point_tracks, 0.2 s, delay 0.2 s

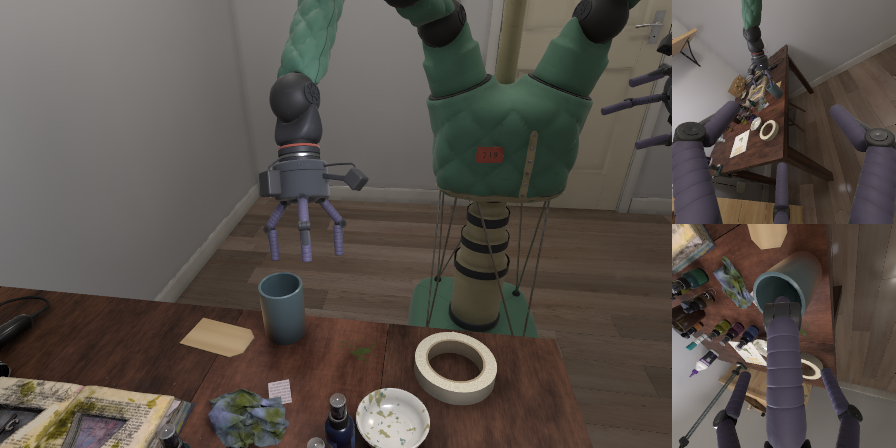R -43 54 651, 8 100 -1, -6 1 100, 102. L 472 -181 710, -96 27 11, 2 -31 95, 102. Camera 495, -4 -88 -48
0: (300.3, 179.5, 0.652)
1: (306.3, 261.6, 0.590)
2: (306.7, 256.1, 0.711)
10: (697.2, 90.9, 0.697)
11: (600.1, 110.9, 0.768)
12: (645.9, 115.9, 0.652)

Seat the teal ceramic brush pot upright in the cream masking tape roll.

0: (286.3, 187.5, 0.665)
1: (290.7, 268.6, 0.603)
2: (293.8, 262.0, 0.725)
10: (697.3, 91.0, 0.697)
11: (600.2, 111.0, 0.768)
12: (646.0, 116.0, 0.652)
